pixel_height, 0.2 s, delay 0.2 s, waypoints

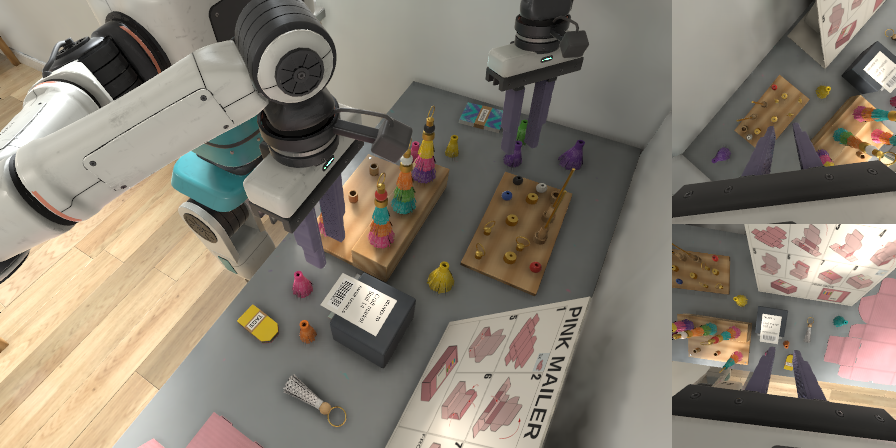R -50 430 285, 1 100 0, -54 0 -84, 33. L 268 526 536, 5 98 -18, -96 0 -29, 33. Base. Camera 773, -7 81 59, 100 8 0

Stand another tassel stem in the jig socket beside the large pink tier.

R324243342500500501500 L542146225495506499500 B500500500
